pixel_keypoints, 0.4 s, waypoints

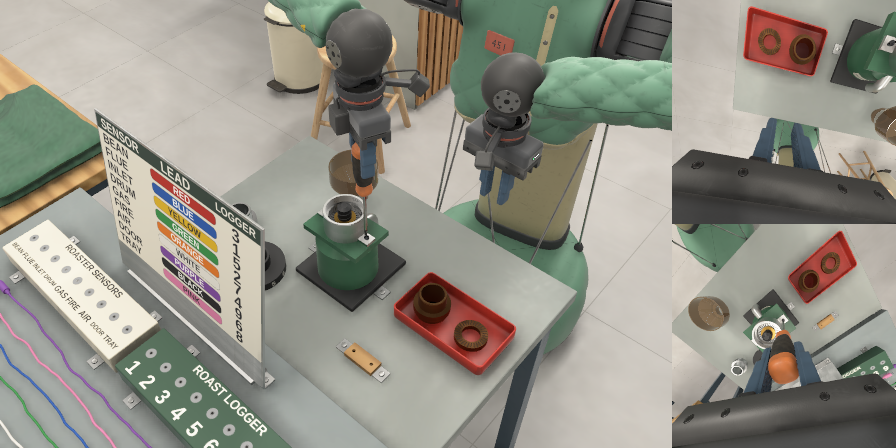R 42 -95 1031, 5 69 72, 35 66 -66, 29. L 259 -53 1088, 5 69 73, -72 -48 50, 22. Camera 989, -5 -69 -72

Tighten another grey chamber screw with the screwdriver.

R525313499514405488541411510 L666365500646442500667459500
